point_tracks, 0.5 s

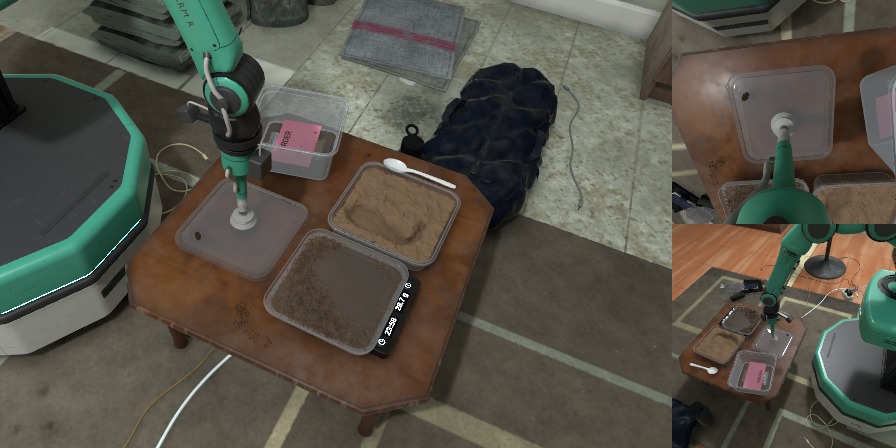R -156 -7 924, -9 64 77, 43 -67 60, 40. Camera 986, 8 -64 -77
0: (239.1, 167.7, 0.832)
1: (232.8, 230.7, 0.905)
2: (251.8, 207.0, 0.942)

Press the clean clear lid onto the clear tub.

0: (239.6, 175.7, 0.845)
1: (233.5, 237.2, 0.919)
2: (252.3, 213.6, 0.955)
